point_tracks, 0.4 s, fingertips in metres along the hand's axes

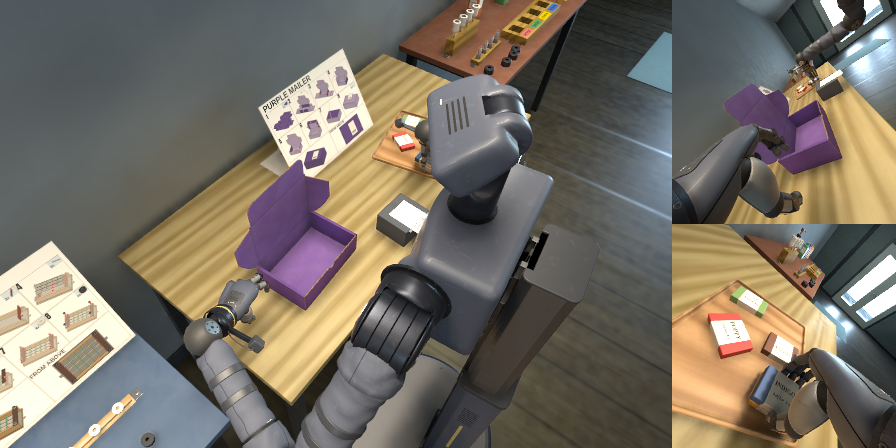R 319 -227 1619, 0 63 78, 57 -64 52, 50, tips 15 15 124, 21 80 126, 4 80 125, -12 79 121, -28 77 109. L -189 190 1130, 13 31 94, -31 92 -25, 60, tips 14 -9 124, 24 -84 125, 6 -84 125, -10 -41 66, -21 -39 60. Base. Camera 1161, 0 -63 -78
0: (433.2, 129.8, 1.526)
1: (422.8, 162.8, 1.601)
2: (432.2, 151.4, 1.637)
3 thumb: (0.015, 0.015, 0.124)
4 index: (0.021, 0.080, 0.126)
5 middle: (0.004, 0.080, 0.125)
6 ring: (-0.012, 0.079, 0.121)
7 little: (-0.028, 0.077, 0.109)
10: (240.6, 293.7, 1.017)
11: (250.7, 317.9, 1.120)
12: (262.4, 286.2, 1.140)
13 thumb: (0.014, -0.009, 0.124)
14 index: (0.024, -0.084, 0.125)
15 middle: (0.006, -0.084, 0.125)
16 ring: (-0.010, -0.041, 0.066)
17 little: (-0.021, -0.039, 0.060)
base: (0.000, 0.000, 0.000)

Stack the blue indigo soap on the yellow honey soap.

0: (433.5, 129.6, 1.527)
1: (422.7, 162.9, 1.601)
2: (432.6, 150.9, 1.639)
3 thumb: (0.015, 0.013, 0.124)
4 index: (0.021, 0.082, 0.126)
5 middle: (0.004, 0.082, 0.125)
6 ring: (-0.012, 0.082, 0.121)
7 little: (-0.028, 0.079, 0.109)
10: (240.6, 293.6, 1.017)
11: (250.7, 317.9, 1.120)
12: (262.4, 286.0, 1.140)
13 thumb: (0.015, -0.009, 0.124)
16 ring: (-0.010, -0.041, 0.065)
17 little: (-0.021, -0.039, 0.059)
